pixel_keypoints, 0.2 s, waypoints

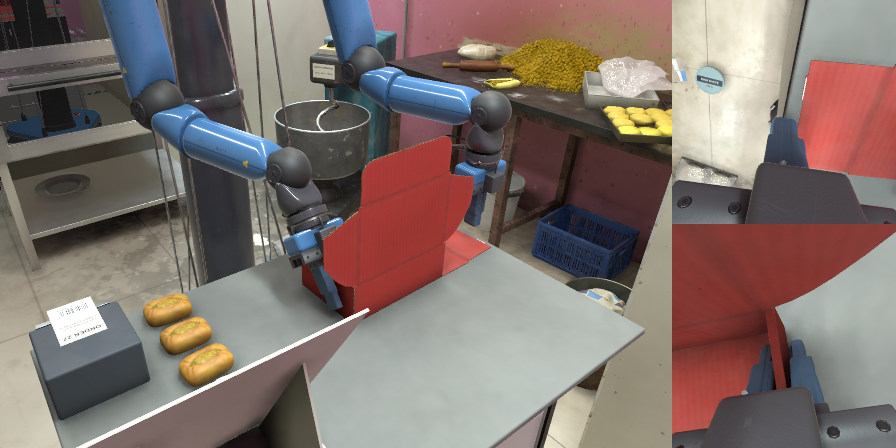R 7 120 872, 38 93 -1, -79 31 -53, 16. L 277 -12 1094, -1 86 51, -82 29 -50, 0. Base. Camera 604, 0 -87 -50

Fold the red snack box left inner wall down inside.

R477515506512612502497623505 L645412499631495497640490500 B500500500
